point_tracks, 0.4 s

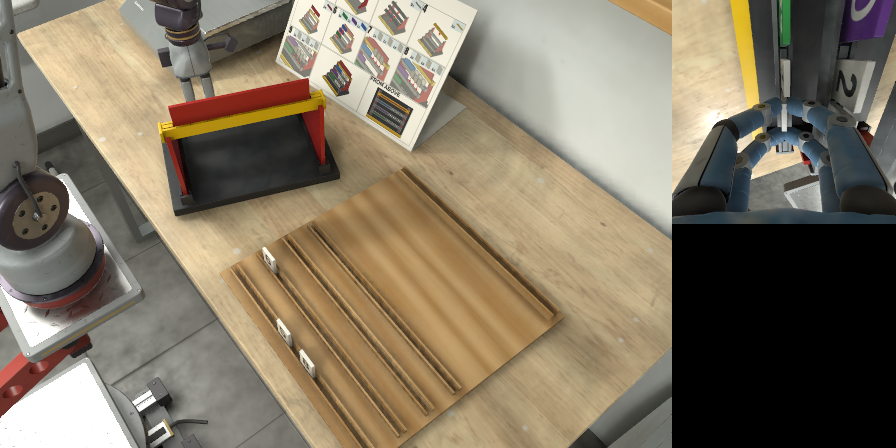R -264 -234 1163, 4 66 75, 30 71 -64, 1, tips 19 -8 146, 18 9 146, -18 6 145, -18 -5 145. Base. Camera 900, 0 -60 -80
0: (187.7, 51.2, 1.073)
1: (200.4, 101.6, 1.170)
2: (202.1, 107.6, 1.157)
3: (0.019, -0.008, 0.146)
4: (0.018, 0.009, 0.146)
5: (-0.018, 0.006, 0.145)
6: (-0.018, -0.005, 0.145)
base: (0.000, 0.000, 0.000)

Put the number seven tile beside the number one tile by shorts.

0: (188.5, 51.3, 1.074)
1: (201.1, 101.7, 1.171)
2: (202.7, 107.6, 1.158)
3: (0.019, 0.001, 0.142)
4: (0.018, -0.004, 0.141)
5: (-0.018, -0.005, 0.140)
6: (-0.018, 0.005, 0.140)
